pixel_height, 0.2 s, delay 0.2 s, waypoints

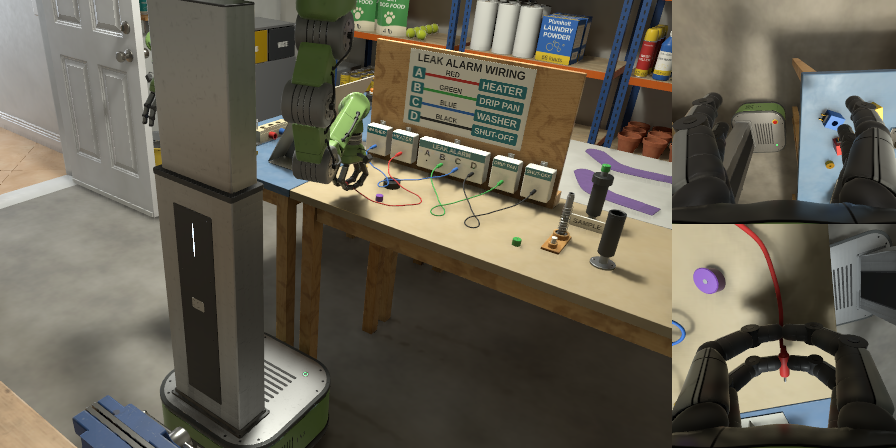R 74 709 1621, 0 100 1, -78 0 -63, 0, tips 18 -8 131, 18 5 130, -18 10 129, -18 -11 129. L -561 617 1951, 0 100 0, 64 0 77, 126, tips 18 74 147, 18 -74 147, -18 -74 147, -18 74 147. Base. Camera 746, 2 46 89, 100 -5 0

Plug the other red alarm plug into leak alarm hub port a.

R377176077500544499500t500517487i500474479m500476483r500523483 L166116129500501500500 B500500500
